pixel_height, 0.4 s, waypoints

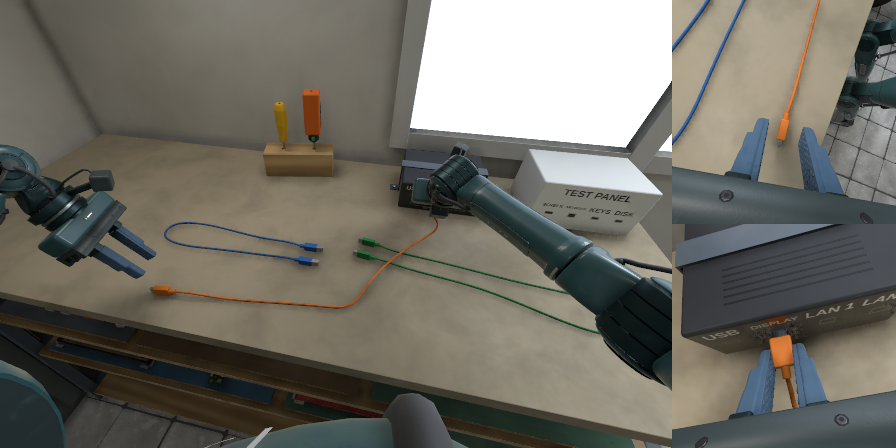R 224 441 557, 14 76 63, 98 0 -21, 19. L -335 399 346, 51 86 0, -2 1 -100, 31. Base. Head 13 42. Camera 486, 0 67 74, 100 0 0

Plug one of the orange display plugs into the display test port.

R432204044500500500481 L139267073499505501500 B500500500
